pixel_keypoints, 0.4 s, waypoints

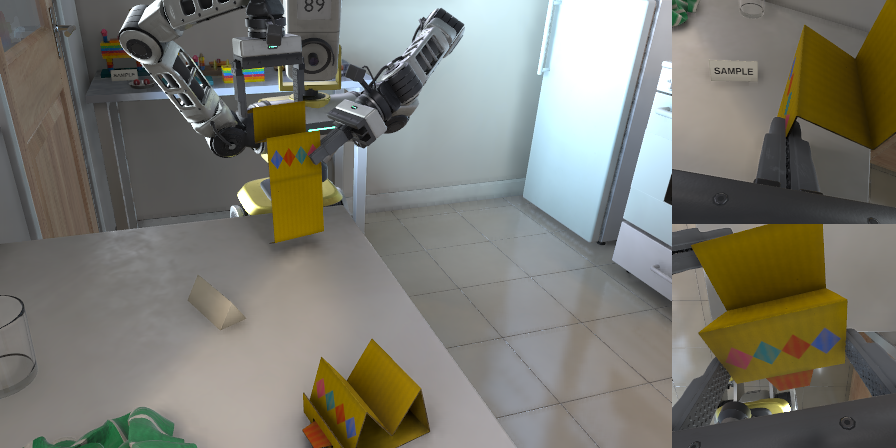R -118 -214 1014, 1 91 42, -88 21 -43, 98. L -35 -120 984, -74 65 -16, -47 -33 82, 1. Base. Camera 507, 1 -90 -45

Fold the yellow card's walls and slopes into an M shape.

R437232480470332476414343479 L540350475481404488486412495 B499500500
